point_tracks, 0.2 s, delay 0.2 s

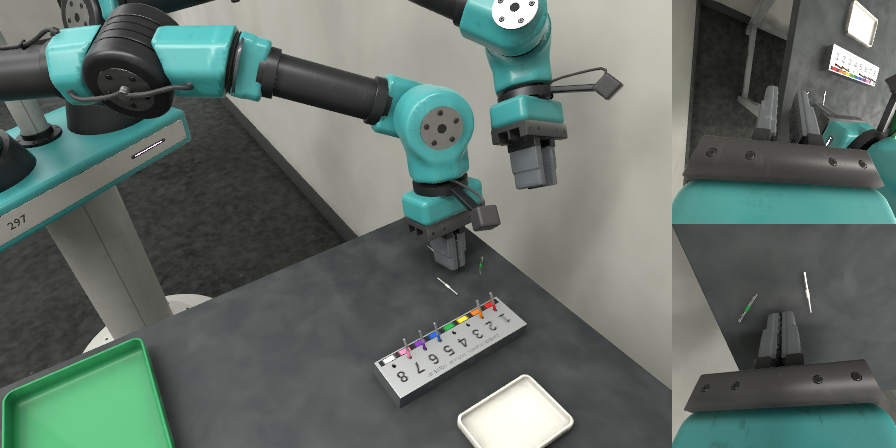R 157 44 637, 21 89 40, -87 35 -35, 2. L 268 -61 619, 11 99 -5, -82 6 -57, 17. Camera 467, -6 -77 -64
0: (438.1, 173.6, 0.589)
1: (454.5, 251.9, 0.641)
2: (442.0, 257.9, 0.633)
10: (522.8, 90.1, 0.625)
11: (526.5, 177.4, 0.608)
12: (542.3, 177.3, 0.629)

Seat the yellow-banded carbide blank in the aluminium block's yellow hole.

0: (433.3, 169.6, 0.590)
1: (448.2, 249.4, 0.640)
2: (436.1, 254.2, 0.634)
10: (522.8, 90.2, 0.625)
11: (526.5, 177.5, 0.608)
12: (542.3, 177.4, 0.629)
